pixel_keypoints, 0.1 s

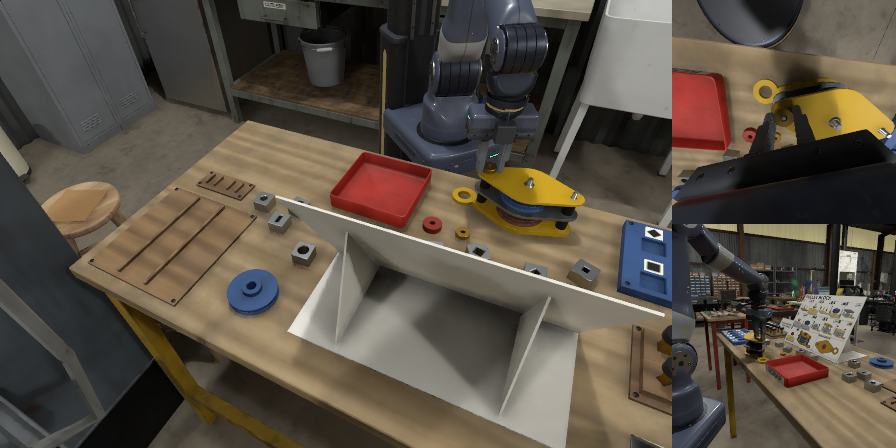R 298 -113 809, 6 72 70, 99 1 -10, 26. Camera 607, -6 -71 -70

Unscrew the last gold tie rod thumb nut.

R665328500648414494656410507
